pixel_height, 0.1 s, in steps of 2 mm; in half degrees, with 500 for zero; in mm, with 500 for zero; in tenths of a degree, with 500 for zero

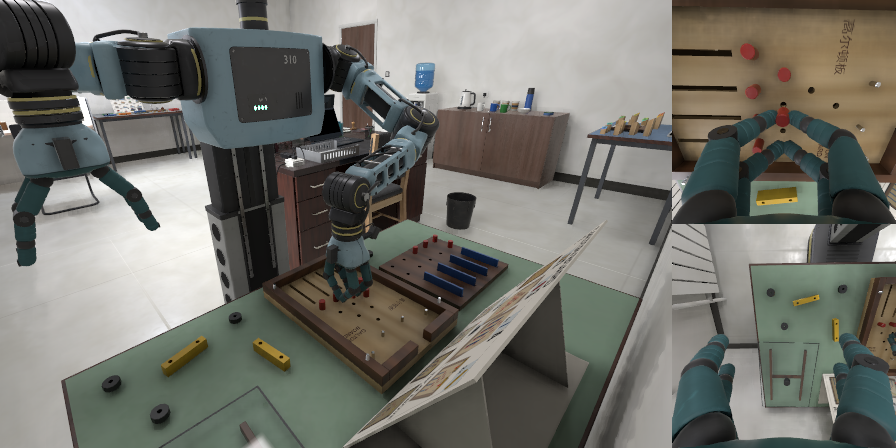R -317 177 383, 0 100 0, 74 0 67, 112, tips 19 -66 131, 19 66 131, -19 66 131, -19 -66 131. L 16 416 574, 0 100 0, 68 0 -73, 7, tips 19 11 130, 19 -13 131, -19 -5 128, -19 6 128. Base. Camera 1256, -1 41 91, 100 2 0

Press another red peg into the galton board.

R091231539500500500500i500500500r500500500 L347292419501500501493t500485493i501528485m500518489r500482489 B500500500
